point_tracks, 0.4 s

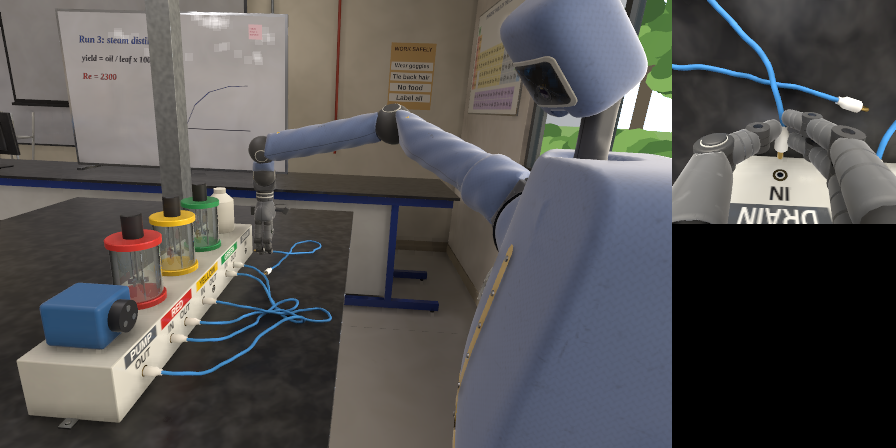R -249 86 1408, -2 96 29, -7 28 -96, 2, tips 0 -14 176, 15 7 176, -15 15 178. Base. Camera 1446, 4 -96 -28
0: (264.4, 214.6, 1.374)
1: (266.1, 245.8, 1.419)
2: (264.5, 248.0, 1.398)
3: (0.000, -0.014, 0.176)
4: (0.015, 0.007, 0.176)
5: (-0.015, 0.015, 0.178)
base: (0.000, 0.000, 0.000)

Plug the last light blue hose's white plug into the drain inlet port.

0: (263.9, 215.3, 1.374)
1: (265.2, 246.5, 1.418)
2: (263.8, 248.5, 1.399)
3: (0.000, 0.017, 0.158)
4: (0.015, -0.014, 0.165)
5: (-0.015, -0.012, 0.166)
base: (0.000, 0.000, 0.001)
